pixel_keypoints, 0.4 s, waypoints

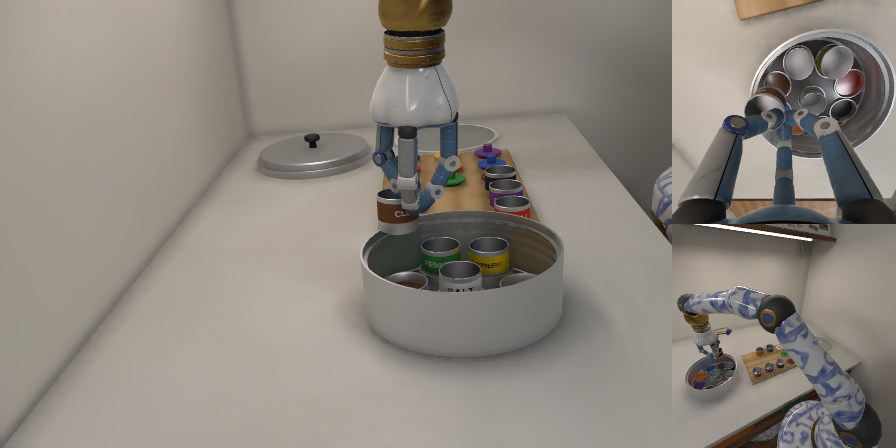R 84 -26 769, 5 90 43, 70 28 -66, 0, tips 0 -9 146, 5 4 146, -6 4 145. Base. Camera 388, -10 -92 -37

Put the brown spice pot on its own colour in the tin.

R578355518570506522589516517t500514492i482488486m517490487 B500500500
